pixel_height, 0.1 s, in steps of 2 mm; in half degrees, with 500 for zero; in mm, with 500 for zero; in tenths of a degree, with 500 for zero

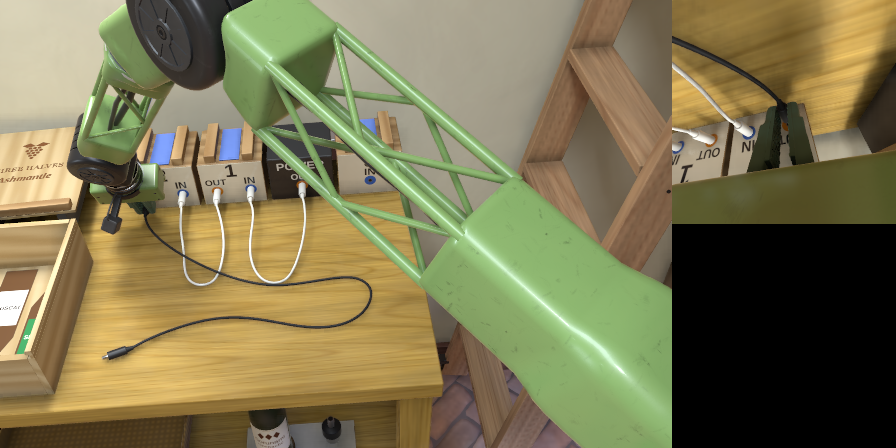R -388 819 953, -2 89 45, -100 0 -4, 11. Base. Camera 1697, -4 68 74, 100 5 0

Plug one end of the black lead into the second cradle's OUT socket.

R147207439498500500489 B500500500
